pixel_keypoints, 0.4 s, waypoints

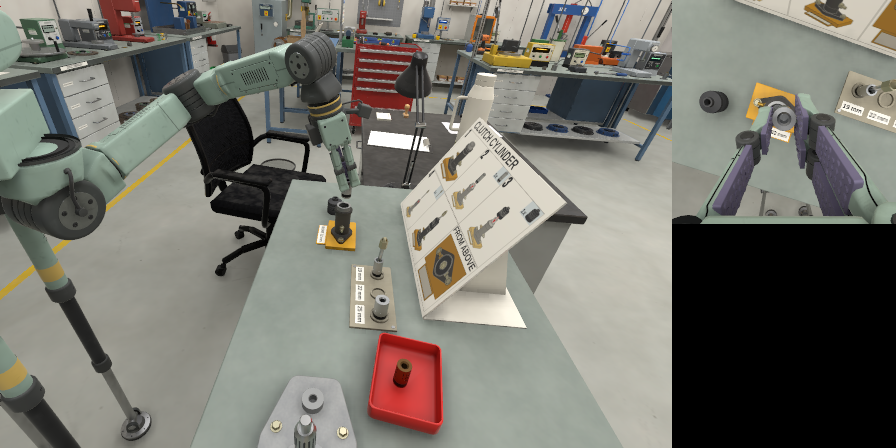R 22 -100 735, 27 76 59, 25 54 -80, 20. Camera 485, 6 -83 -55

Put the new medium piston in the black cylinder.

R493362517507433507509439530
